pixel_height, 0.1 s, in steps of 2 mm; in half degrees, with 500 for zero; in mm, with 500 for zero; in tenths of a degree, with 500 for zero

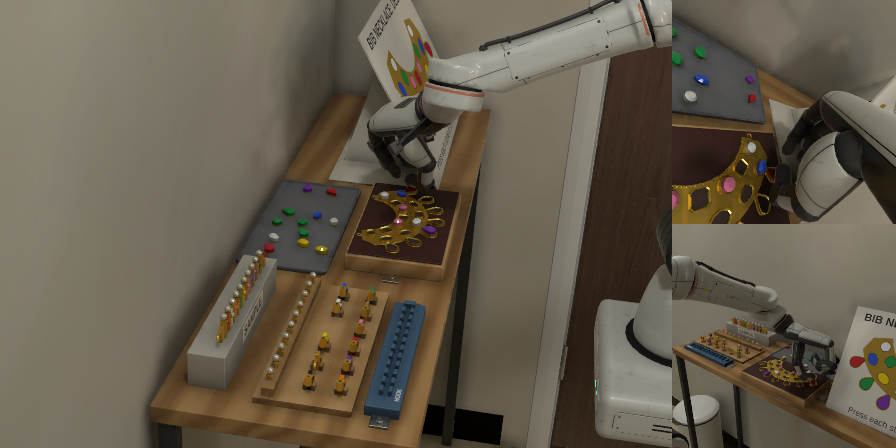R 146 791 1693, 20 94 29, -62 -11 78, 4, tips 23 49 154, 25 87 157, 9 61 105, -14 57 94, -30 55 84. Base. Camera 1685, 2 46 89, 100 -4 0

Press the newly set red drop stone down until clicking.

R404179449496506497507t508493506i500500500m500500500r500500499l500501499
